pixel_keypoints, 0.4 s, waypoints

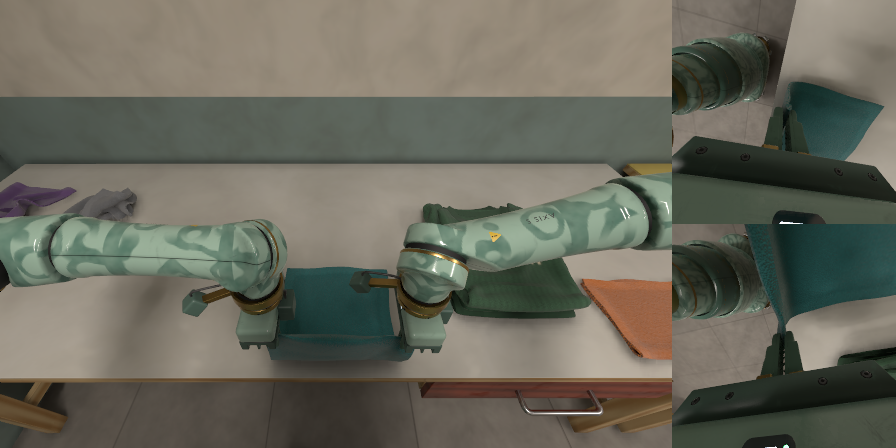R 118 193 476, 1 74 67, 1 -67 74, 4. L -107 189 479, -1 74 67, -2 -67 74, 6. Base. Head 0 45. Camera 1412, 0 -71 -71

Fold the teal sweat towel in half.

R573544611564621584561608576 L430541608441600582439621576 B500500500 E500501
